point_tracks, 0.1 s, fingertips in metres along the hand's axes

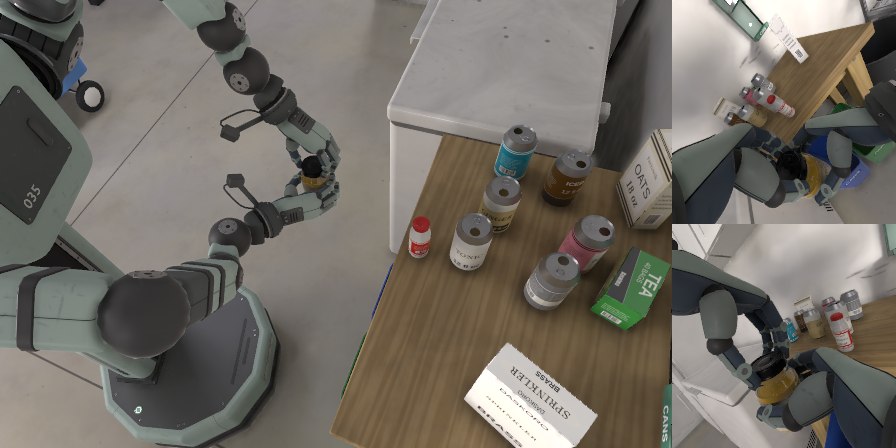R -38 -87 832, 26 -66 70, 96 15 -22, 45, tips 13 11 105, 18 69 105, 4 69 105, -11 69 102. L -41 -102 794, 7 52 85, -91 -31 27, 37, tips 13 -13 104, 17 -62 105, 3 -63 105, -10 -56 101. Camera 729, -10 -54 -84
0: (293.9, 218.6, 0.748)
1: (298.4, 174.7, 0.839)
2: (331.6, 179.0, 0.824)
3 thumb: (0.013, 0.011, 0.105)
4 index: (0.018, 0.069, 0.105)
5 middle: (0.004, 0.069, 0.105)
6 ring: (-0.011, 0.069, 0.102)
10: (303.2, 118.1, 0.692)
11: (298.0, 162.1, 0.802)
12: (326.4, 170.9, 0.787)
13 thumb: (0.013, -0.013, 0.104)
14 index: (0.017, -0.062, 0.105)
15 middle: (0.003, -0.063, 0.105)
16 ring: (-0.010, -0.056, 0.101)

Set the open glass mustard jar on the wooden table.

0: (288.6, 218.3, 0.750)
1: (302.5, 174.5, 0.837)
2: (327.6, 179.8, 0.824)
3 thumb: (0.015, 0.045, 0.094)
4 index: (0.017, 0.049, 0.101)
5 middle: (0.003, 0.058, 0.103)
6 ring: (-0.011, 0.064, 0.102)
10: (304.8, 117.2, 0.691)
11: (301.7, 165.4, 0.795)
12: (324.4, 166.2, 0.791)
13 thumb: (0.014, -0.047, 0.093)
14 index: (0.016, -0.042, 0.100)
15 middle: (0.003, -0.051, 0.102)
16 ring: (-0.009, -0.050, 0.099)
